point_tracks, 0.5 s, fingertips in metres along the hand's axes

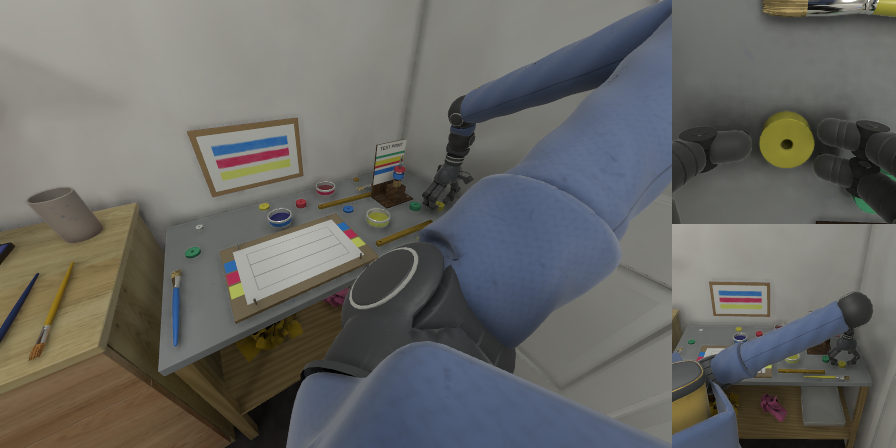R 416 -77 906, -1 79 61, -87 29 -39, 48, tips 0 -36 159, 15 34 161, -15 35 160. Base. Head -63 37. Camera 504, 0 -79 -61
0: (447.0, 176.7, 0.833)
1: (443.5, 201.8, 0.920)
2: (431.8, 206.2, 0.893)
3 thumb: (0.000, -0.036, 0.159)
4 index: (0.015, 0.034, 0.161)
5 middle: (-0.015, 0.035, 0.160)
base: (0.000, 0.000, 0.000)
head: (-1.098, 0.647)

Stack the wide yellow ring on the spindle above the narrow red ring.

0: (446.1, 179.2, 0.840)
1: (442.8, 203.9, 0.926)
2: (431.2, 208.3, 0.900)
4 index: (0.015, 0.035, 0.161)
